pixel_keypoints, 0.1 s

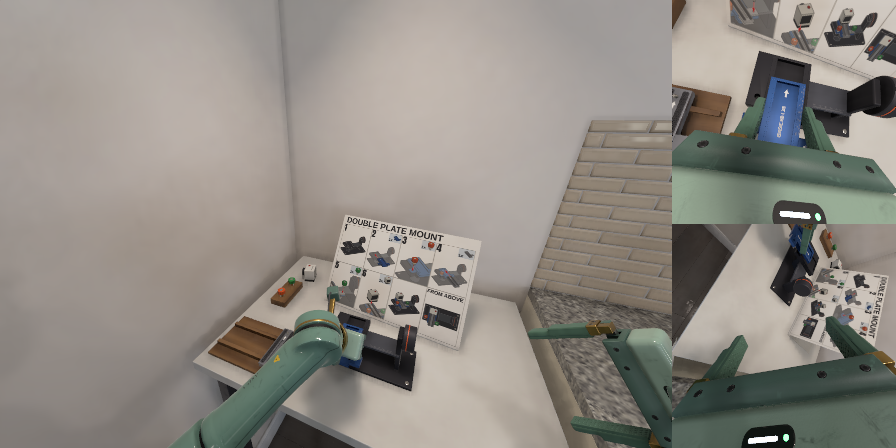R 327 222 360, -48 39 78, -28 -92 29, 110. L 25 272 588, 27 40 88, 92 15 -35, 52. Base. Head 15 23. Camera 573, 0 -92 -39

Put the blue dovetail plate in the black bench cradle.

R852742500 L499657538524664535502653527 B500500500
